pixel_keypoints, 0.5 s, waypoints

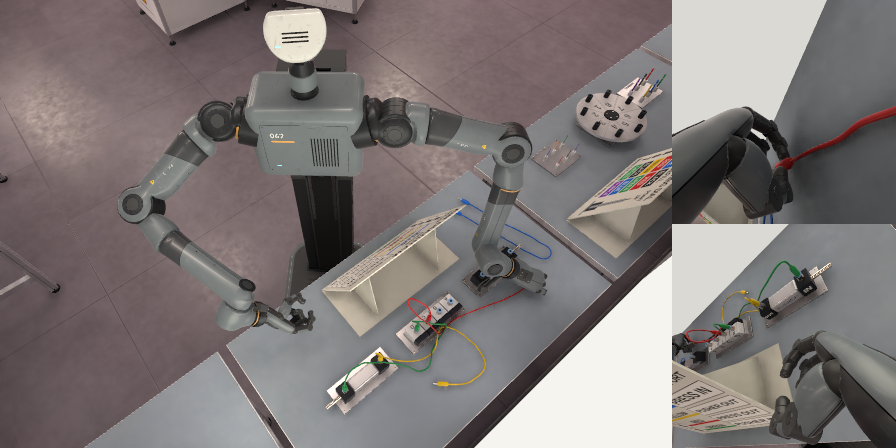R -78 227 1245, 68 -45 58, 39 89 23, 12, tips 17 27 108, 26 66 109, 6 44 75, -13 40 66. L 617 182 1401, 51 10 86, -77 -38 50, 0, tips 15 -35 106, 25 -55 109, 6 -45 64, -14 -43 57. Base. Camera 1314, -4 -54 -84

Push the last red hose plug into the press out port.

R439658500468611499473629501t500500500i500500500m500500500r500500500 L691582490693579491700583491t504494498i499508495m500500498r500500499 B500500500
